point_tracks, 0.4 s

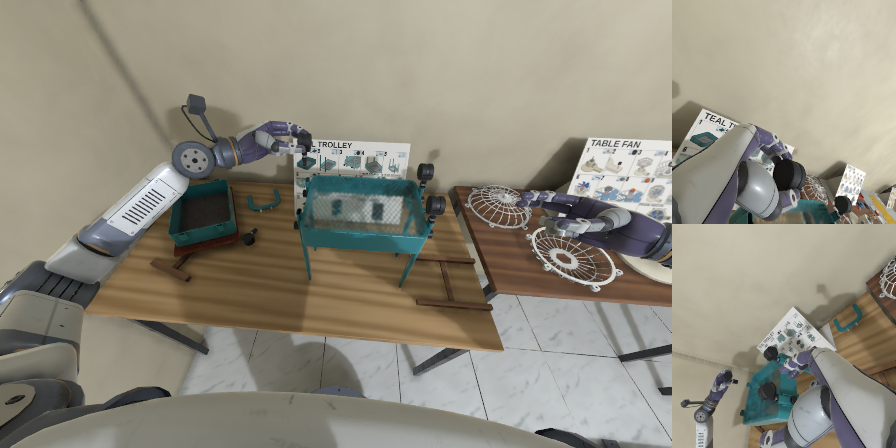R 359 -22 385, -100 -6 5, 8 -49 87, 79, tips 15 0 124, 24 93 125, 6 94 126, -10 40 66, -22 39 60. L -80 -189 513, 98 14 11, -4 77 -63, 33, tips 13 -22 124, 23 -70 125, 6 -71 125, -10 -43 56, -22 -41 51. Base. Head 5 49. Camera 678, 0 -65 -76
0: (617.6, 214.2, 0.379)
1: (567.3, 224.1, 0.343)
2: (524.6, 198.7, 0.428)
3: (0.015, 0.000, 0.124)
4: (0.024, 0.093, 0.125)
5: (0.006, 0.094, 0.126)
6: (-0.010, 0.040, 0.066)
7: (-0.022, 0.039, 0.060)
10: (246.2, 130.8, 0.500)
11: (298.4, 147.1, 0.496)
12: (301.6, 134.6, 0.530)
13: (0.013, -0.022, 0.124)
14: (0.023, -0.070, 0.125)
15: (0.006, -0.071, 0.125)
16: (-0.010, -0.043, 0.056)
17: (-0.022, -0.041, 0.051)
base: (0.000, 0.000, 0.000)
head: (0.082, 0.859)

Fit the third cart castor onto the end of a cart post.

0: (617.6, 214.3, 0.379)
1: (567.4, 224.2, 0.342)
2: (524.6, 198.7, 0.429)
3: (0.015, -0.001, 0.124)
4: (0.024, 0.094, 0.125)
7: (-0.021, 0.039, 0.060)
10: (251.0, 143.3, 0.528)
11: (300.2, 156.2, 0.522)
12: (303.0, 147.1, 0.547)
13: (0.017, -0.058, 0.111)
14: (0.021, -0.051, 0.119)
15: (0.006, -0.053, 0.118)
16: (-0.010, -0.042, 0.056)
head: (0.083, 0.859)
